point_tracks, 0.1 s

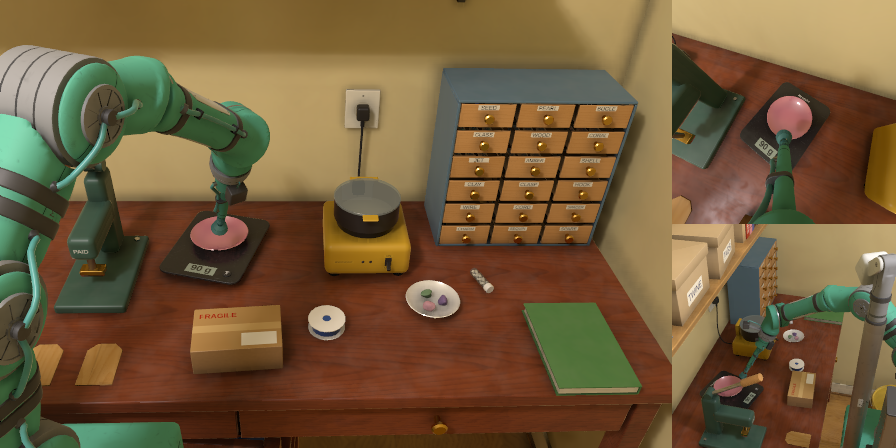R -229 8 1205, -24 48 84, 84 -33 43, 40. Camera 812, 3 -81 -59
0: (224.0, 195.7, 1.103)
1: (204.2, 232.3, 1.192)
2: (232.4, 222.3, 1.217)

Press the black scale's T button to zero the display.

0: (228.3, 213.3, 1.086)
1: (205.1, 242.4, 1.178)
2: (233.5, 232.0, 1.204)
